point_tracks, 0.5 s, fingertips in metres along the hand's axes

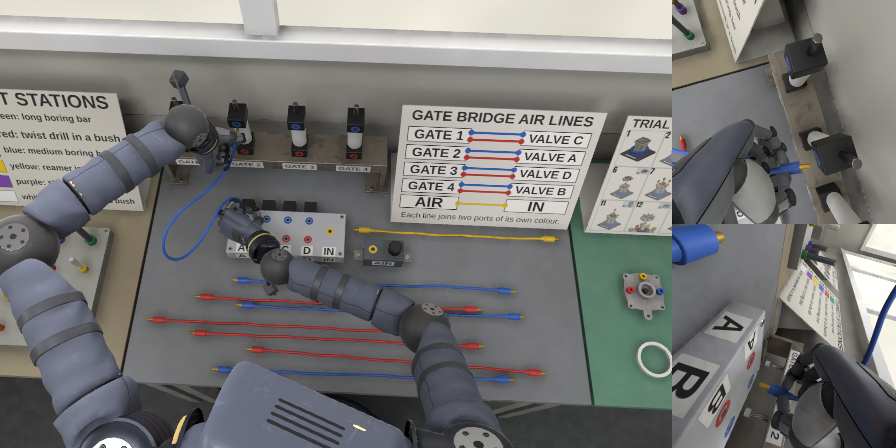R -213 -42 1230, 4 -67 74, -100 -9 -2, 1, tips 17 35 107, 18 57 109, 6 46 62, -11 44 55, -22 43 50. L -203 -166 1125, 65 -10 75, 70 -31 -64, 2, tips 16 -34 107, 22 -56 108, 6 -45 62, -10 -43 55, -22 -42 50. Base. Camera 1191, 0 -40 -92
0: (232.3, 240.9, 1.141)
1: (246.5, 204.8, 1.231)
2: (237.1, 204.0, 1.230)
3 thumb: (0.017, 0.035, 0.107)
4 index: (0.018, 0.057, 0.109)
5 middle: (0.006, 0.046, 0.062)
6 ring: (-0.011, 0.044, 0.055)
7 little: (-0.022, 0.043, 0.050)
10: (188.6, 142.9, 1.035)
11: (240.7, 141.5, 1.118)
12: (234.7, 145.7, 1.132)
13 thumb: (0.016, -0.034, 0.107)
14 index: (0.022, -0.056, 0.108)
15 middle: (0.006, -0.045, 0.062)
16 ring: (-0.010, -0.043, 0.055)
17 little: (-0.022, -0.042, 0.050)
base: (0.000, 0.000, 0.000)

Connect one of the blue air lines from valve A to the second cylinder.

0: (233.0, 243.9, 1.150)
1: (247.2, 207.5, 1.239)
2: (238.5, 206.7, 1.238)
3 thumb: (0.019, 0.045, 0.101)
4 index: (0.020, 0.047, 0.103)
5 middle: (0.007, 0.046, 0.062)
6 ring: (-0.010, 0.044, 0.055)
7 little: (-0.022, 0.042, 0.051)
10: (187.7, 138.7, 1.038)
11: (239.4, 137.3, 1.122)
12: (234.1, 142.1, 1.135)
13 thumb: (0.019, -0.044, 0.101)
14 index: (0.021, -0.046, 0.103)
15 middle: (0.006, -0.045, 0.063)
16 ring: (-0.010, -0.044, 0.055)
base: (0.000, 0.000, -0.001)
